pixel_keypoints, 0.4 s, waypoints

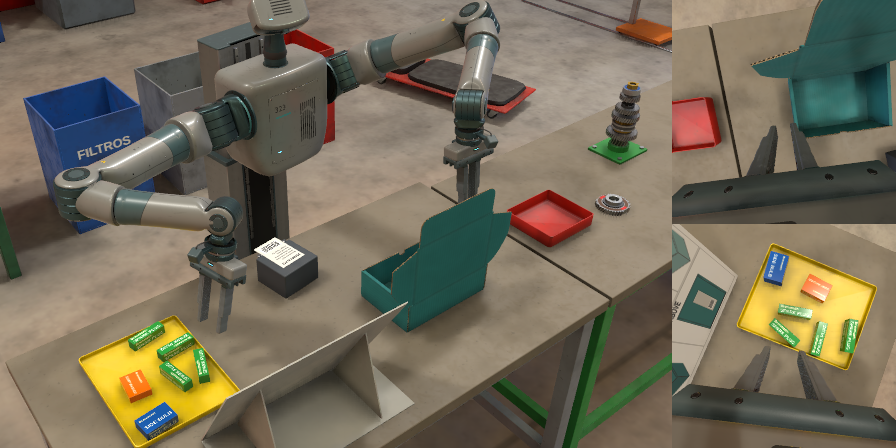R -278 218 1693, -16 91 39, -77 -36 52, 51. L 336 -61 1923, 7 86 51, -80 36 -49, 24. Base. Camera 1266, -1 -82 -57

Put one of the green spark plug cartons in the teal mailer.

R381572500387652500366632500 L631400500623467500636459500 B500500488
